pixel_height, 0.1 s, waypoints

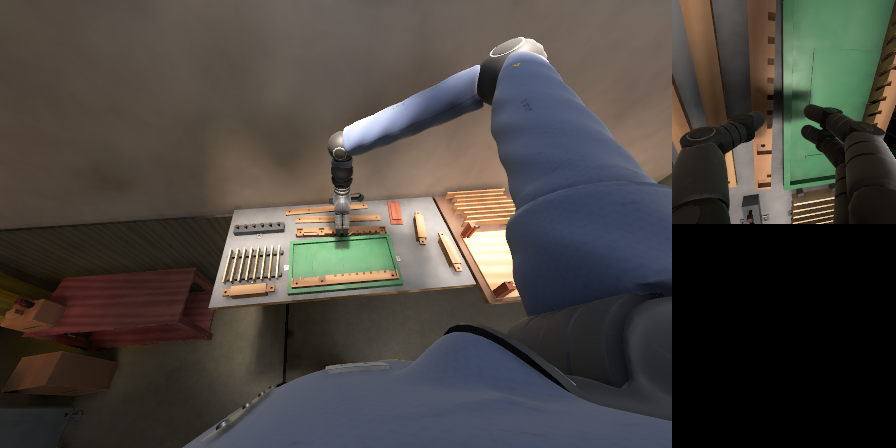R 22 750 601, 1 99 -15, 2 -15 -99, 50, tips 0 -37 177, 15 35 178, -15 35 178. Base. Head -15 50. Camera 843, 0 78 63, 100 0 0

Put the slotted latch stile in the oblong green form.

R338224074512500500501t500500500i500500500m500500500 B500501500 E502501
